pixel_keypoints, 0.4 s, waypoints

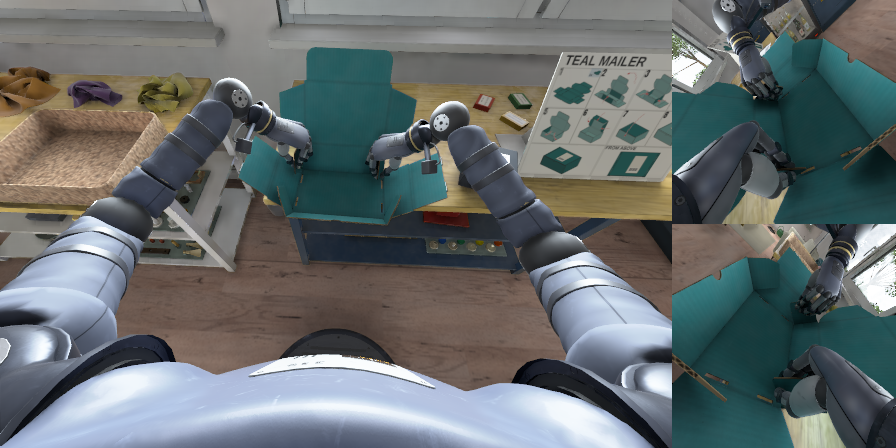R 122 -138 667, 0 40 92, -97 -24 11, 0, tips 16 42 122, 21 54 125, 4 55 124, -13 57 121, -28 55 109. L -100 -166 660, 1 41 91, -100 8 -3, 0, tips 14 -31 125, 21 -44 123, 4 -48 124, -12 -51 122, -26 -52 110. Base. Head 3 59. Camera 1289, 0 -52 -85

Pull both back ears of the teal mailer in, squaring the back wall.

R544402528541440528534436529t501510497i499490496m500498499r500499500l500499500 L456381505460423509467422510t503483494i499504498m500503499r500503499l497504499 B500500500
